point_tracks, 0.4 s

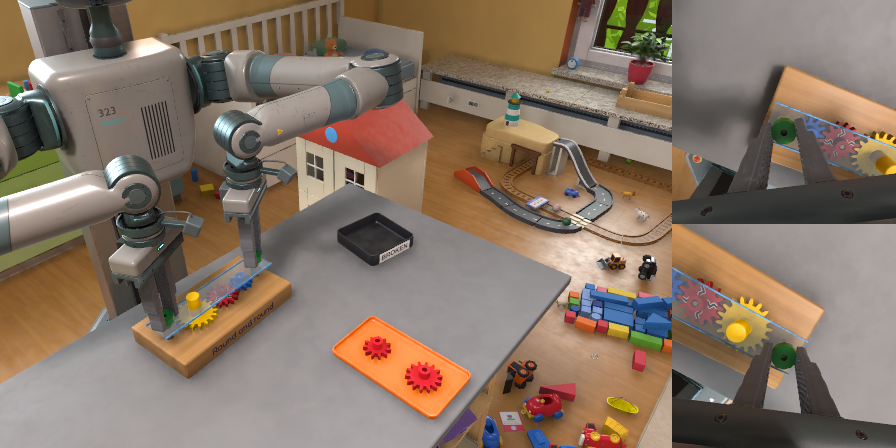R -294 158 940, 1 83 55, -28 53 -80, 29. L -164 62 1083, 1 83 55, -13 55 -83, 29. Base. Camera 738, -1 -83 -55
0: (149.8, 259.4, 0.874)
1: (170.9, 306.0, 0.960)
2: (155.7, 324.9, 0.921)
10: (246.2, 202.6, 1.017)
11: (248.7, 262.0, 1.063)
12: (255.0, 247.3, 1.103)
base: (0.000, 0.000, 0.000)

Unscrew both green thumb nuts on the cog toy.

0: (149.7, 259.4, 0.874)
1: (156.6, 310.1, 0.951)
2: (169.5, 320.5, 0.929)
10: (246.6, 202.4, 1.017)
11: (256.3, 255.9, 1.079)
12: (248.4, 252.7, 1.088)
